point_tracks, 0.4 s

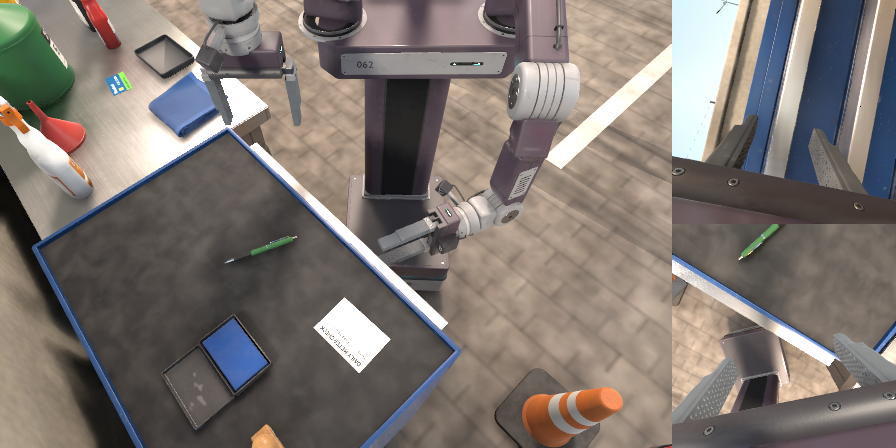R -127 -185 711, 6 52 85, -100 -3 9, 110. L 97 55 810, -92 36 -15, 7 52 85, 60. Camera 787, -6 -52 -85
0: (243.5, 54.4, 0.609)
1: (298.3, 115.2, 0.706)
2: (224.1, 114.9, 0.717)
10: (438.6, 228.9, 0.828)
11: (383.7, 260.2, 0.844)
12: (385.2, 241.1, 0.776)

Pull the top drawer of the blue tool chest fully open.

0: (243.2, 54.3, 0.610)
1: (298.1, 115.1, 0.706)
2: (223.9, 114.8, 0.718)
10: (429.0, 236.7, 0.820)
11: (373.8, 268.4, 0.835)
12: (374.6, 249.7, 0.767)
